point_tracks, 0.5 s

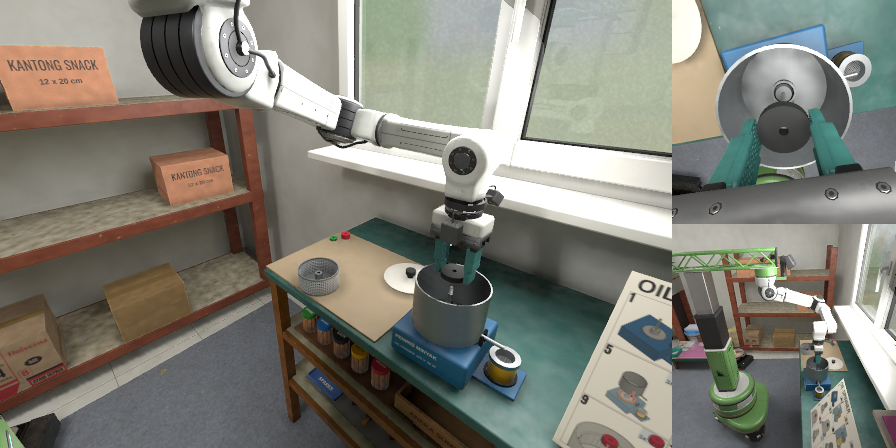R 231 90 626, 4 90 44, 68 30 -67, 49. Base. Camera 562, -2 -90 -43
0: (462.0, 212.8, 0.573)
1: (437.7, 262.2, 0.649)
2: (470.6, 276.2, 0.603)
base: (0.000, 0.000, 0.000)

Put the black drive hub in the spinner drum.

0: (460.1, 225.0, 0.584)
1: (437.6, 272.8, 0.657)
2: (467.2, 286.1, 0.615)
